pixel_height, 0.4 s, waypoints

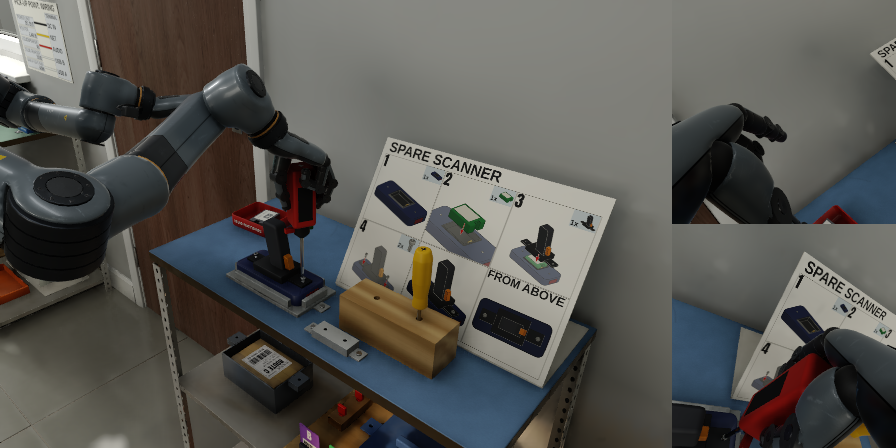R -56 404 871, -1 100 -1, 92 1 40, 36, tips 16 19 124, 26 71 125, 6 71 124, -14 43 56. L -252 376 1094, 49 86 11, -71 47 -52, 71, tips 17 13 122, 29 -105 124, 6 -43 75, -13 -40 67. Base. Camera 610, 0 46 89, 100 0 0

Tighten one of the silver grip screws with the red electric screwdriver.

R302205193500500500486t504536488i498480494m500482494r500500500 L211140234500500500501t500500500i500500501m500500500r500500500 B500500500
